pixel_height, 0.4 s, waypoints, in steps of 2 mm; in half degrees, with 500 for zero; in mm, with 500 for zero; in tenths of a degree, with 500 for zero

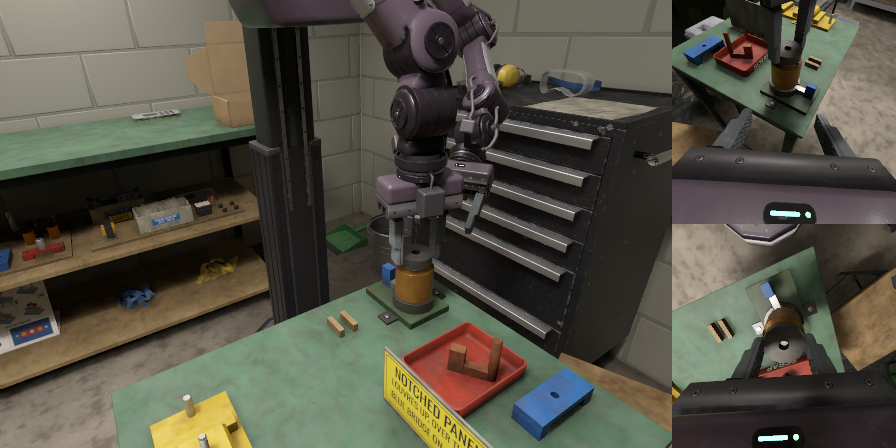R 107 313 526, 0 100 0, 96 0 26, 50. L 177 321 645, -43 55 -72, -86 0 52, 78. Base. Camera 1197, -2 44 90, 100 4 0

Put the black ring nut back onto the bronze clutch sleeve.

R415253440500522500490 L443220438500500500500 B500500500
